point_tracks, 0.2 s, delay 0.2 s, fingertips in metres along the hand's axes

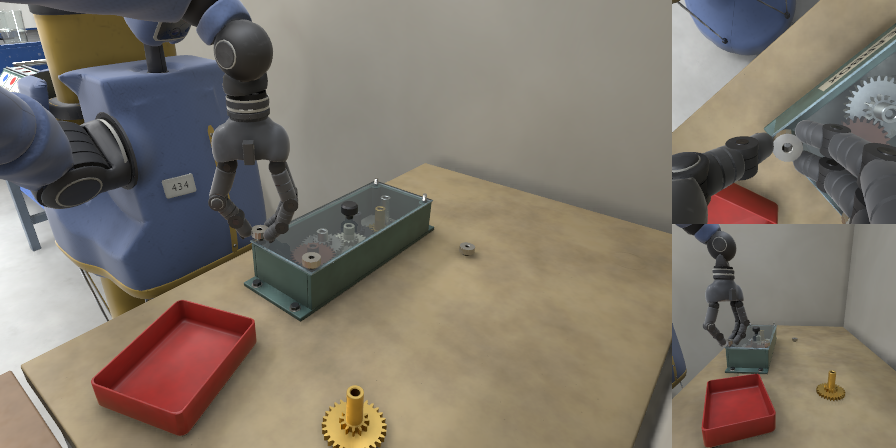R -125 2 739, -1 88 48, 100 -3 9, 17, tips 0 -20 176, 15 19 178, -15 20 178. Base. Camera 1283, 0 -88 -48
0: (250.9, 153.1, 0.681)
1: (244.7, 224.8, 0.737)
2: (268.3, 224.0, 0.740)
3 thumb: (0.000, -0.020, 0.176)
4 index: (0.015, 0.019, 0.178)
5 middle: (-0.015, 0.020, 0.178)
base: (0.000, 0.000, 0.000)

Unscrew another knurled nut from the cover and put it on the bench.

0: (250.5, 153.0, 0.679)
1: (250.6, 226.7, 0.730)
2: (262.0, 222.4, 0.743)
3 thumb: (0.000, -0.012, 0.173)
4 index: (0.015, 0.012, 0.176)
5 middle: (-0.015, 0.012, 0.176)
